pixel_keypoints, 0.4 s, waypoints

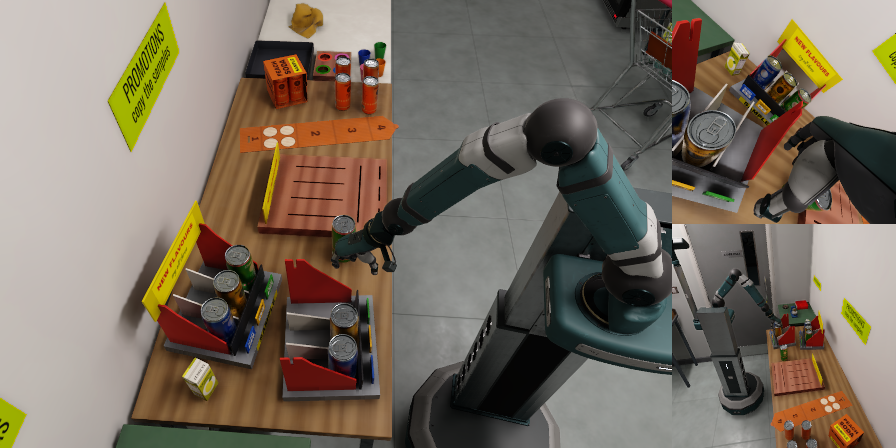R 45 105 1174, 13 60 79, -96 -13 26, 54, tips 15 0 124, 15 94 126, 6 43 74. Base. Camera 2110, -1 -62 -78

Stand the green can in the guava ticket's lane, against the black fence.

R512521500534567499501560501t500500500i500500500m500500500 B374492579
